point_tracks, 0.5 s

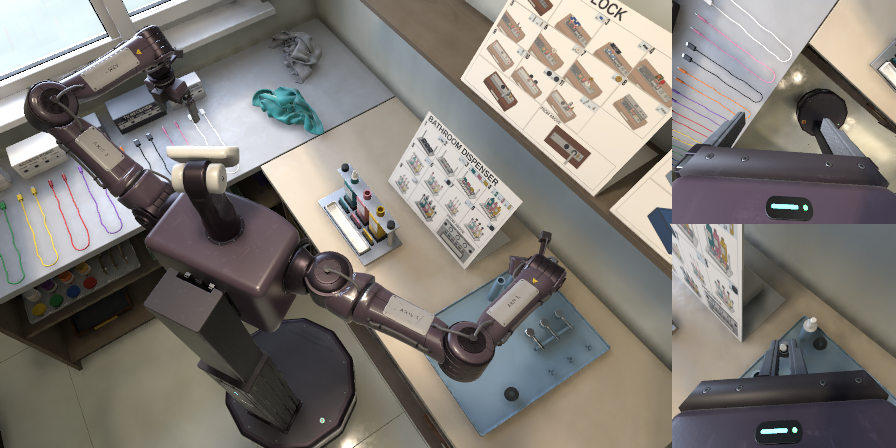R 520 108 1336, 15 -6 99, 98 12 -14, 13. L -459 -327 1411, 6 52 85, 89 35 -28, 110. Base. Camera 2190, -6 -51 -86
0: (533.6, 268.6, 1.218)
1: (516.6, 261.0, 1.339)
2: (528.8, 262.5, 1.334)
10: (163.2, 79.8, 1.308)
11: (196.3, 117.9, 1.393)
12: (160.6, 105.1, 1.429)
base: (0.000, 0.000, 0.000)

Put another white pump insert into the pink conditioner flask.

0: (543.0, 254.0, 1.150)
1: (526.6, 247.7, 1.270)
2: (534.5, 248.7, 1.267)
10: (163.1, 79.9, 1.308)
11: (196.2, 117.9, 1.393)
12: (160.5, 105.1, 1.429)
